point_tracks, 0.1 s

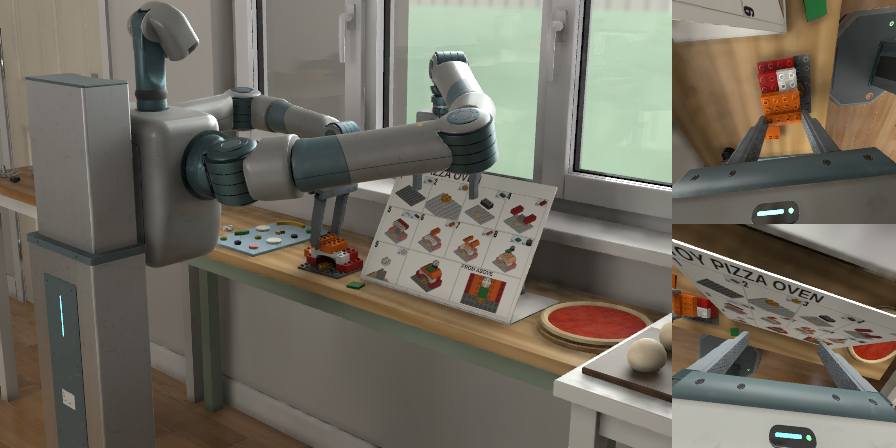R 236 -76 1980, 0 96 27, 81 16 -57, 128. L -27 31 2227, -16 91 39, -65 20 -73, 63. Base. Camera 692, 0 -96 -26
0: (445.6, 133.1, 1.948)
1: (414.6, 183.3, 2.022)
2: (474.3, 192.5, 1.938)
10: (331.7, 190.4, 2.181)
11: (312.7, 239.3, 2.197)
12: (335.1, 232.3, 2.257)
base: (0.000, 0.000, 0.000)

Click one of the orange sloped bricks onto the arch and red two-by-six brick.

10: (331.8, 192.8, 2.182)
11: (314.5, 241.2, 2.203)
12: (333.6, 235.1, 2.255)
